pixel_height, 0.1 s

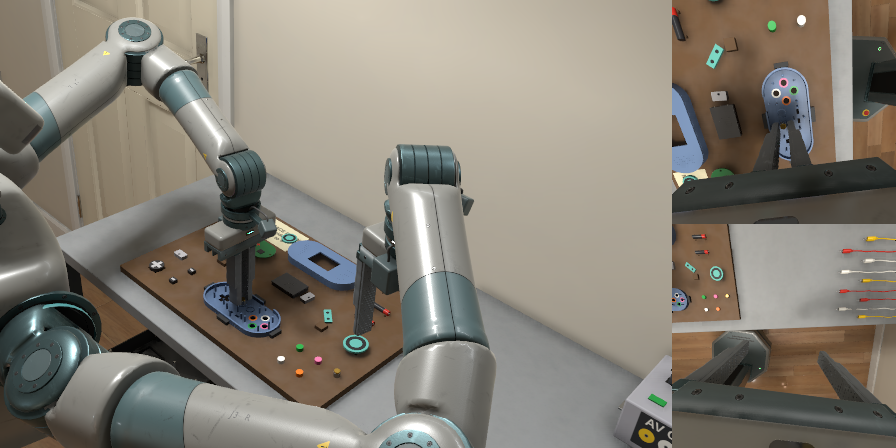R 120 667 746, 0 100 0, 59 0 -81, 128. L -120 908 1160, 0 100 0, -69 0 -72, 15. Base. Camera 945, 3 54 84, 100 -6 0

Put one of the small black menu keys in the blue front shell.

R395354278500500500500 L240290047500500500500 B500500500
